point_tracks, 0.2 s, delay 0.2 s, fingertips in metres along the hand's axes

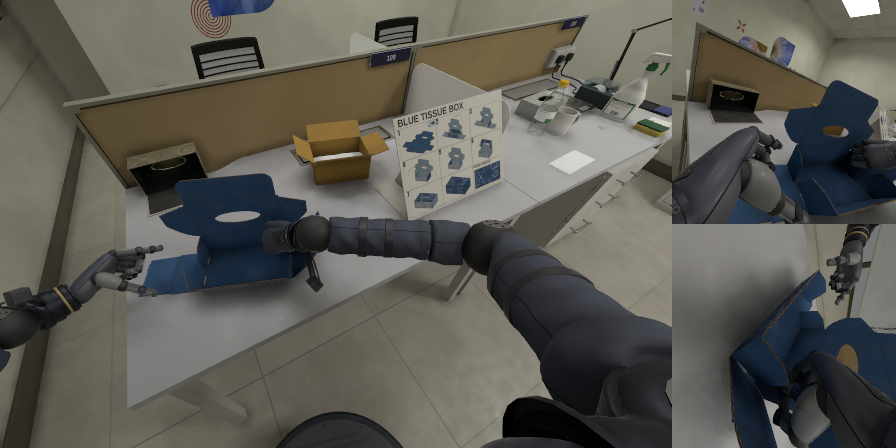R -132 46 716, 5 -2 100, -99 15 5, 0, tips 18 36 106, 19 50 107, 7 45 63, -10 43 56, -22 42 51. L -411 101 606, 84 11 53, 20 85 -49, 65, tips 15 8 124, 15 -100 126, 6 -43 74, -9 -40 66, -21 -39 59. Base. Head -12 48. Camera 606, 0 -67 -74
0: (272.9, 244.8, 0.596)
1: (289.0, 239.8, 0.715)
2: (281.7, 240.9, 0.716)
3 thumb: (0.018, 0.036, 0.106)
4 index: (0.019, 0.050, 0.107)
5 middle: (0.007, 0.045, 0.063)
6 ring: (-0.010, 0.043, 0.056)
7 little: (-0.022, 0.042, 0.051)
10: (81.6, 266.8, 0.542)
11: (150.4, 285.9, 0.586)
12: (155.2, 251.0, 0.627)
13 thumb: (0.015, 0.008, 0.124)
14 index: (0.015, -0.100, 0.126)
15 middle: (0.006, -0.043, 0.074)
16 ring: (-0.009, -0.040, 0.066)
17 little: (-0.021, -0.039, 0.059)
base: (0.000, 0.000, 0.000)
head: (-0.215, 0.837)

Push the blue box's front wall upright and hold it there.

0: (274.2, 245.6, 0.603)
1: (290.3, 240.7, 0.722)
2: (283.1, 241.8, 0.723)
3 thumb: (0.020, 0.052, 0.097)
4 index: (0.023, 0.036, 0.097)
6 ring: (-0.010, 0.042, 0.056)
7 little: (-0.021, 0.041, 0.051)
10: (83.4, 285.7, 0.553)
11: (154.0, 290.6, 0.591)
12: (152.8, 260.2, 0.638)
13 thumb: (0.015, 0.007, 0.124)
14 index: (0.015, -0.101, 0.125)
15 middle: (0.006, -0.044, 0.073)
head: (-0.217, 0.837)
